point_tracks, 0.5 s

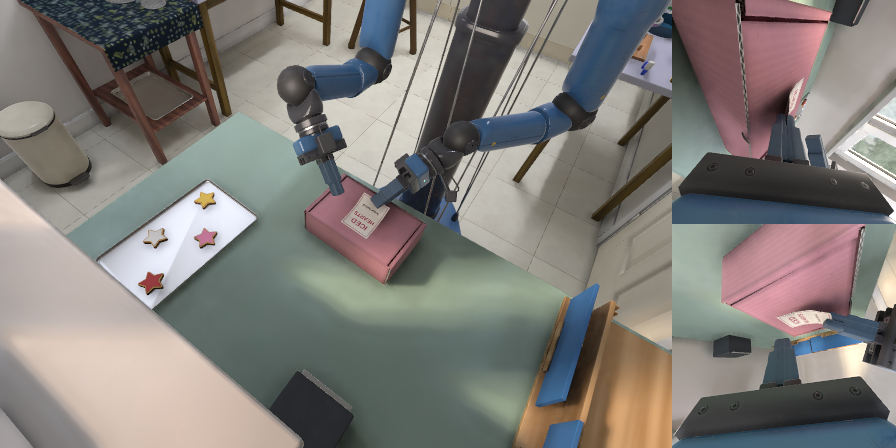R 2 -73 751, 37 91 19, 85 -41 33, 0. L 95 -51 795, -79 60 12, -27 -17 -95, 0. Base. Camera 722, 5 -56 -83
0: (314.4, 134.1, 0.729)
1: (331.7, 190.1, 0.748)
2: (339.7, 186.6, 0.754)
10: (421.1, 167.3, 0.781)
11: (376.5, 199.2, 0.785)
12: (377.9, 201.3, 0.805)
base: (0.000, 0.000, 0.000)

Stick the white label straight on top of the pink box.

0: (319.2, 141.1, 0.730)
1: (336.4, 196.9, 0.749)
2: (344.4, 193.3, 0.755)
10: (421.1, 167.2, 0.781)
11: (376.5, 199.2, 0.785)
12: (377.9, 201.3, 0.804)
